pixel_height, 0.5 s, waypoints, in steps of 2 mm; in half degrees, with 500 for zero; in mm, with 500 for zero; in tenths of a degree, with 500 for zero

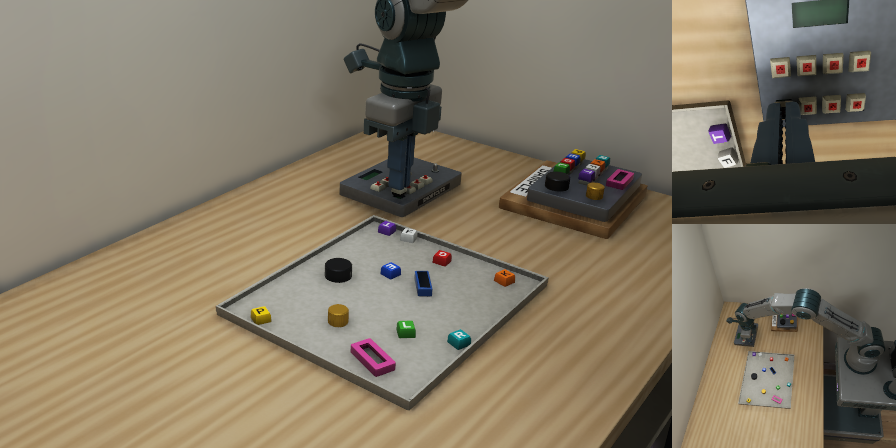R 95 452 1027, 0 100 -1, 63 1 78, 3. Base. Camera 1318, 1 45 89, 100 -2 0

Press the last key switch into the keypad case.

R398187426500501500497 B500500500
